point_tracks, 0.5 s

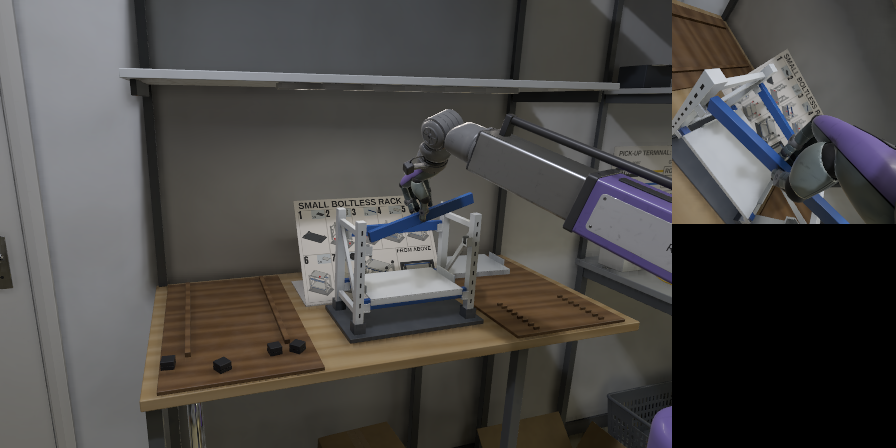R 193 -21 1101, 23 91 34, -47 -20 86, 7, tips 15 37 122, 21 60 122, 4 58 123, -13 56 119, -27 57 108. Base. Camera 544, 1 -97 -25
0: (409.1, 164.4, 1.060)
1: (421.8, 214.9, 1.089)
2: (414.6, 212.7, 1.112)
3: (0.015, 0.037, 0.122)
4: (0.021, 0.060, 0.122)
5: (0.004, 0.058, 0.123)
6: (-0.013, 0.056, 0.119)
7: (-0.027, 0.057, 0.108)
base: (0.000, 0.000, 0.000)

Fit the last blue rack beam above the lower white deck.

0: (406.3, 168.7, 1.064)
1: (418.7, 218.8, 1.093)
2: (413.7, 217.3, 1.110)
3: (0.013, 0.056, 0.114)
4: (0.020, 0.050, 0.119)
5: (0.004, 0.051, 0.120)
6: (-0.013, 0.053, 0.118)
